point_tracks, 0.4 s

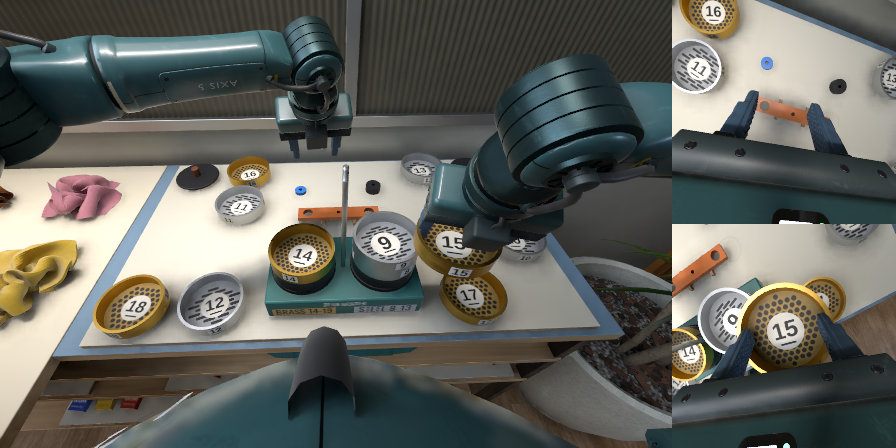R 159 12 372, 10 35 93, 97 19 -17, 77. L -38 -138 532, -5 26 96, 99 -10 8, 60. Base. Head -2 47. Camera 481, 0 -68 -73
0: (497.1, 190.3, 0.261)
1: (419.8, 225.5, 0.381)
2: (497.2, 239.9, 0.364)
10: (312.9, 106.0, 0.416)
11: (335.6, 146.7, 0.535)
12: (292.8, 150.1, 0.528)
base: (0.000, 0.000, 0.000)
head: (-0.035, 0.819)

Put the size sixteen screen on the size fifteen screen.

0: (399.4, 210.5, 0.244)
1: (346.4, 242.0, 0.363)
2: (427.9, 255.8, 0.349)
10: (269.1, 114.8, 0.484)
11: (299.1, 148.8, 0.603)
12: (261.0, 151.0, 0.599)
head: (-0.034, 0.819)
